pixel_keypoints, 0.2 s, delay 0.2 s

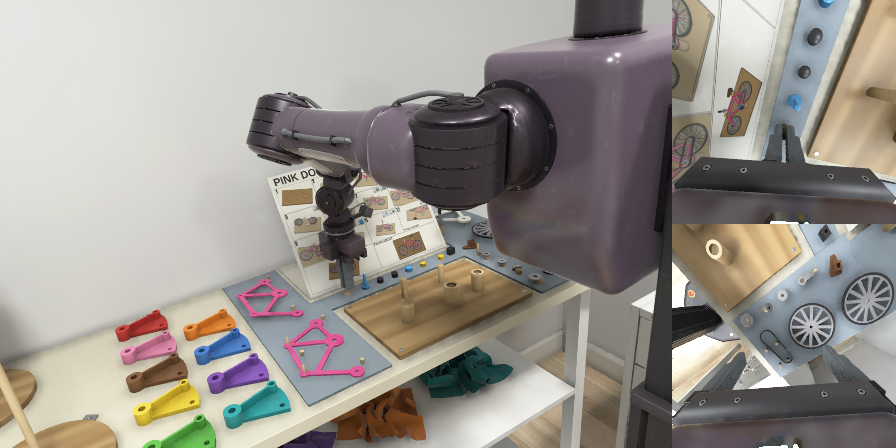R 454 -37 1094, 13 92 36, 3 -37 93, 110. L 26 134 1118, 13 92 37, 62 21 -75, 5. Base. Camera 1376, -13 -92 -37

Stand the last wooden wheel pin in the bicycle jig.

R703396500 L502503494512577496507574492 B500500500
